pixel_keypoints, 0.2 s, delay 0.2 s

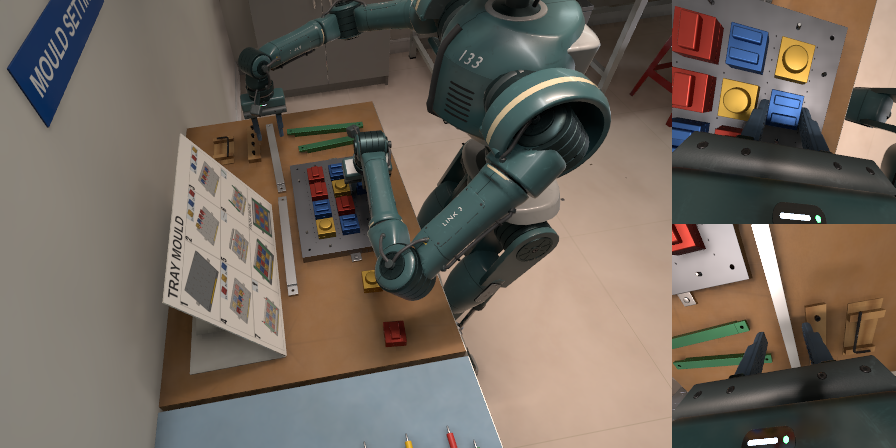R -182 -250 1210, 6 65 76, -98 20 -9, 49. L 71 -103 1123, -1 29 96, 99 -16 6, 42. Base. Camera 832, -6 -65 -76

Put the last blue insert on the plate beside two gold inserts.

R425307500 L530409500540436500513441500 B500500500
